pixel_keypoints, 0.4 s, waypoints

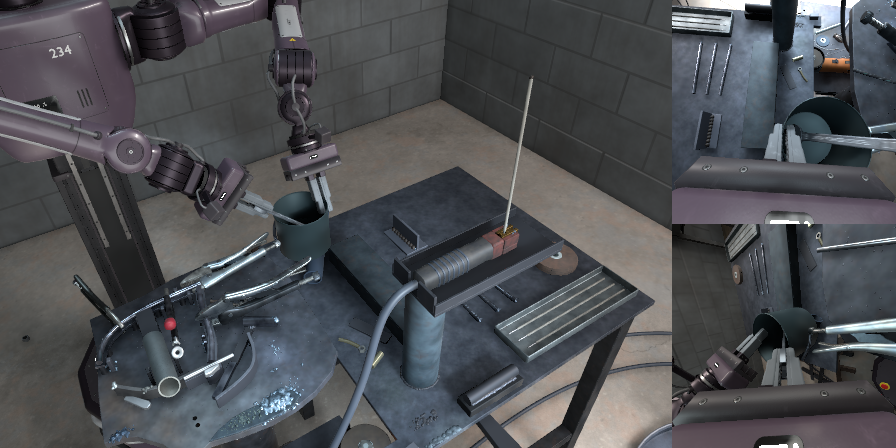R -140 -29 1016, 67 31 68, -58 78 22, 7. L -24 -36 1088, 28 94 21, -88 34 -35, 5. Camera 1597, -5 -77 -63

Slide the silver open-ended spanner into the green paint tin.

R376443500433462498422489502 L471389500483475501492471499
